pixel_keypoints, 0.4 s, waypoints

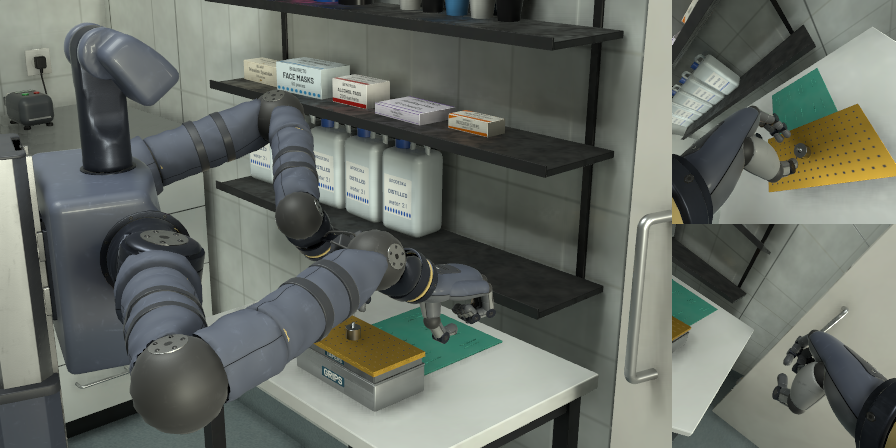R 171 143 1304, 29 81 50, 75 -52 42, 6, tips 18 32 106, 18 62 108, 7 43 74, -10 40 66, -21 39 59. L 22 141 1622, 2 93 36, -61 29 -73, 34, tips 15 -22 124, 23 -71 125, 6 -72 126, -10 -41 65, -21 -39 59. Camera 1589, -2 -94 -33

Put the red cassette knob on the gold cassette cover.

R605552500618666499633647501t500500500i500500500m500500500r500500500l500500500 L482511539474617535492598539t500500500i500500500m500500500r500501500l500500500
